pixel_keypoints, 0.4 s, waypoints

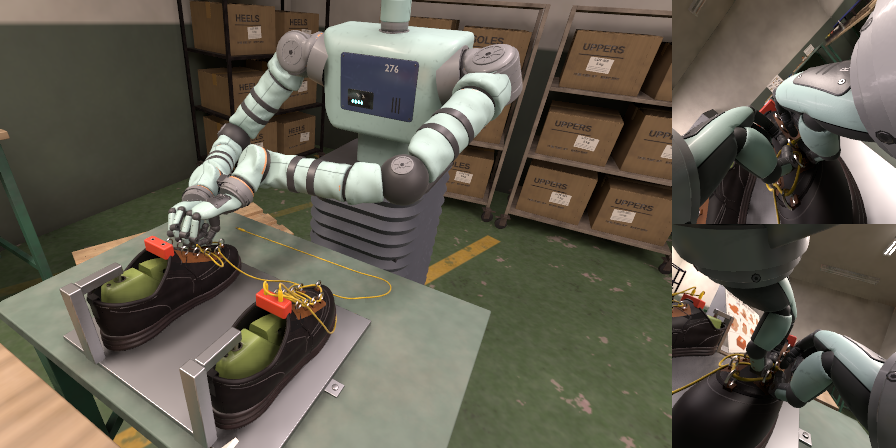R -276 43 696, 15 93 -34, -32 -28 -91, 0, tips 15 30 91, 16 48 92, 5 36 62. L -259 46 689, -31 94 12, 40 1 91, 0, tips 15 -32 90, 16 -44 91, 6 -38 53. Base. Camera 491, 6 -86 -50

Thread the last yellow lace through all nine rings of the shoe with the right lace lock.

R350446500t500502499i500496500m500500500 L376443500364536504354536496t502488493i502511493m500500501 B500500500
